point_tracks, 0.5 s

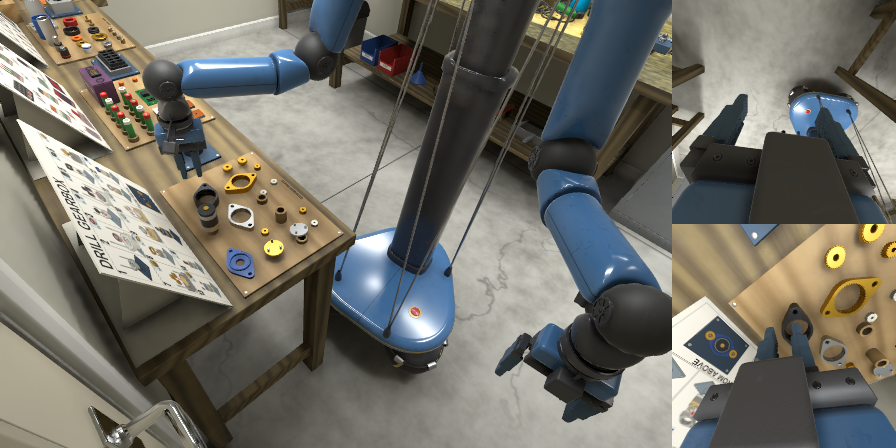R -341 -126 870, -7 65 75, 95 -19 25, 22. L 303 247 560, -7 66 75, -79 -50 36, 94. Base. Camera 1484, 7 -66 -75
0: (177.4, 126.2, 0.780)
1: (180.9, 171.0, 0.865)
2: (199.6, 168.2, 0.876)
10: (580.6, 355.7, 0.470)
11: (499.6, 362.6, 0.580)
12: (573.7, 412.1, 0.539)
base: (0.000, 0.000, 0.000)

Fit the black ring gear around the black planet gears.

0: (179.8, 133.6, 0.788)
1: (182.6, 177.3, 0.873)
2: (201.2, 174.7, 0.883)
10: (580.6, 355.6, 0.470)
11: (499.5, 362.5, 0.580)
12: (573.7, 412.0, 0.539)
